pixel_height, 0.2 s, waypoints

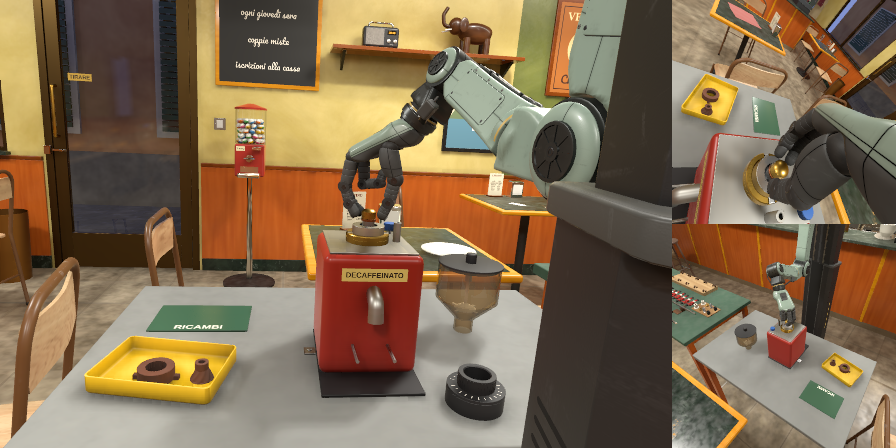R 67 139 793, 0 100 1, -89 0 45, 30, tips 20 31 149, 31 80 149, 9 80 149, -14 48 79. Camera 418, 1 21 98, 100 -5 0

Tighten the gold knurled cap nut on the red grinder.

R368208280499458500499t500502500i500500500m500499500r500500500
